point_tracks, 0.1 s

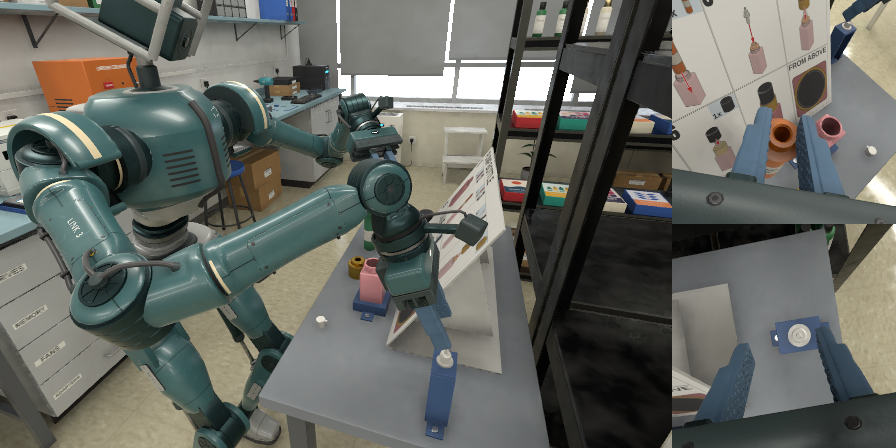R 140 133 480, 44 85 30, -28 44 -85, 50. L 118 -96 753, 36 83 -42, -91 22 -34, 21. Base. Camera 499, -3 -89 -46
0: (406.1, 248.1, 0.444)
1: (440.8, 306.0, 0.510)
2: (439.4, 341.8, 0.450)
10: (368.6, 135.0, 0.804)
11: (382.9, 178.5, 0.746)
12: (399.6, 175.2, 0.760)
base: (0.000, 0.000, 0.000)

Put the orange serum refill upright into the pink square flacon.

0: (406.1, 248.3, 0.444)
1: (440.9, 306.1, 0.510)
2: (439.4, 342.0, 0.450)
10: (363.6, 138.8, 0.776)
11: (382.6, 183.4, 0.721)
12: (391.3, 181.6, 0.729)
